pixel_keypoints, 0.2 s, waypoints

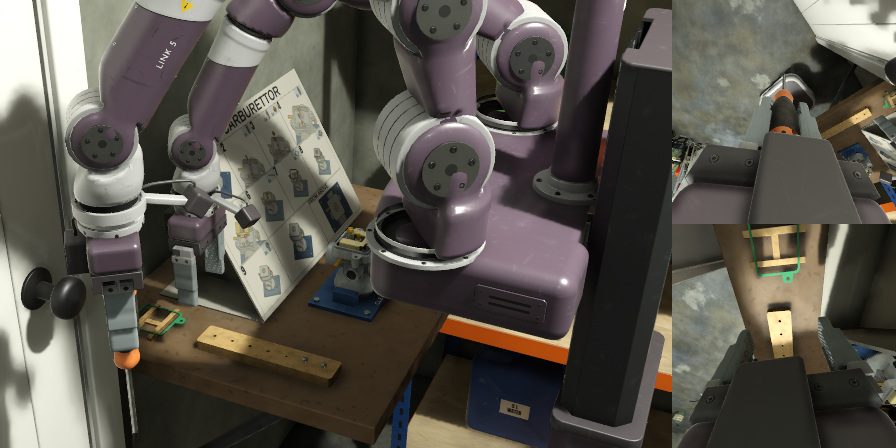R -199 84 1394, -1 88 48, 30 -46 84, 84. L -223 107 981, -2 88 48, -24 -47 85, 32. Base. Camera 852, 3 -88 -48

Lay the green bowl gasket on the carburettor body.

R337494518325625518357573517 L277502500286635496289669504 B500500500
